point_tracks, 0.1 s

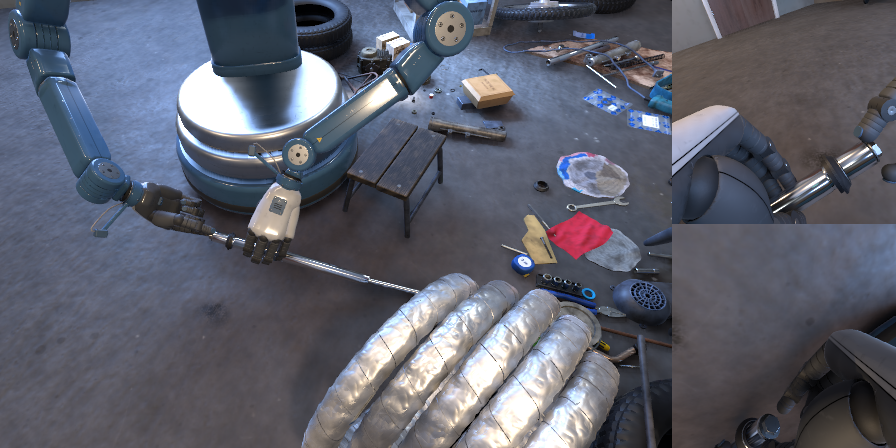R -336 19 1090, 94 32 10, -15 14 98, 18, tips 21 39 177, 21 94 178, 9 62 106, -14 57 94, -30 55 85. L -215 59 1092, -35 60 72, 18 -71 68, 23, tips 21 -44 177, 29 -88 178, 6 -88 177, -18 -88 173, -39 -87 155. Camera 1002, -3 -64 -77
0: (163.5, 215.5, 1.078)
1: (206.9, 229.3, 1.071)
2: (209.1, 231.1, 1.109)
3: (0.021, 0.039, 0.177)
4: (0.021, 0.094, 0.178)
5: (0.009, 0.062, 0.106)
6: (-0.014, 0.057, 0.094)
7: (-0.030, 0.055, 0.085)
10: (264.0, 217.6, 1.005)
11: (256.4, 239.2, 1.106)
12: (251.3, 251.4, 1.077)
13: (0.021, -0.044, 0.177)
14: (0.029, -0.088, 0.178)
15: (0.006, -0.088, 0.177)
16: (-0.018, -0.088, 0.173)
17: (-0.039, -0.087, 0.155)

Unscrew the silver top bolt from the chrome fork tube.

0: (162.0, 218.6, 1.073)
1: (205.5, 233.5, 1.068)
2: (209.4, 228.8, 1.104)
6: (-0.014, 0.057, 0.093)
7: (-0.030, 0.055, 0.084)
10: (264.0, 217.1, 1.004)
11: (255.4, 240.9, 1.100)
12: (252.2, 248.8, 1.081)
13: (0.027, -0.071, 0.168)
14: (0.029, -0.077, 0.174)
15: (0.006, -0.078, 0.173)
16: (-0.018, -0.085, 0.172)
17: (-0.039, -0.086, 0.155)
